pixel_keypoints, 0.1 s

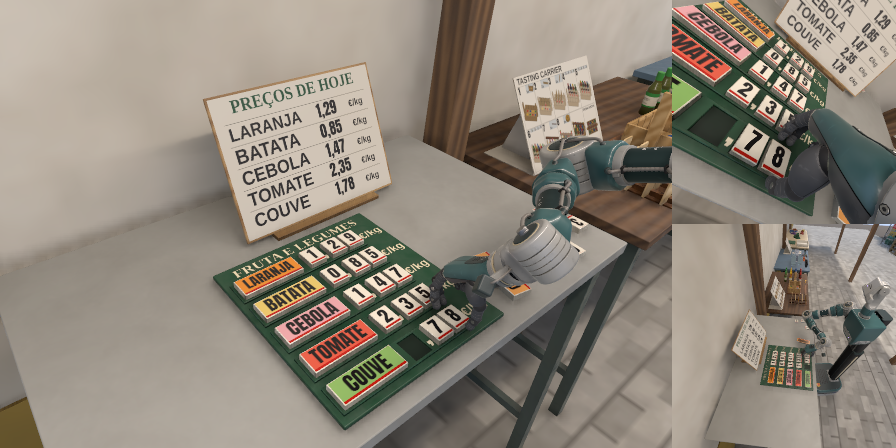R 210 155 866, -4 82 57, -62 -47 63, 53, tips 15 13 124, 24 80 125, 7 81 125, -10 41 60, -21 40 55. Base. Camera 1536, 3 -82 -58

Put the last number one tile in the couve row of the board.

R633537492637637490604599496t500500500i500500500m500500500r500500504l500500502
